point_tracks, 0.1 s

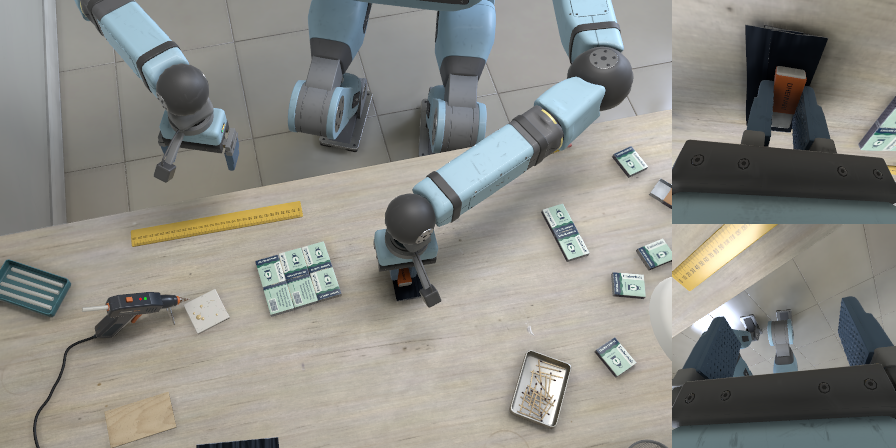R -226 -120 1252, 1 46 89, -99 -14 9, 94. L 113 72 1268, 1 46 89, -99 15 -7, 21. Camera 1938, -1 -46 -89
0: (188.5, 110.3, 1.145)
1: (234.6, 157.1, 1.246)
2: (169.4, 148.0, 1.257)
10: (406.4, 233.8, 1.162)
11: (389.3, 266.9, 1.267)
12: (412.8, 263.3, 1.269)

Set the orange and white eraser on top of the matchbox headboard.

0: (188.5, 110.3, 1.145)
1: (234.6, 157.0, 1.247)
2: (169.4, 148.0, 1.257)
10: (405.7, 233.7, 1.162)
11: (385.4, 267.6, 1.267)
12: (416.3, 262.8, 1.270)
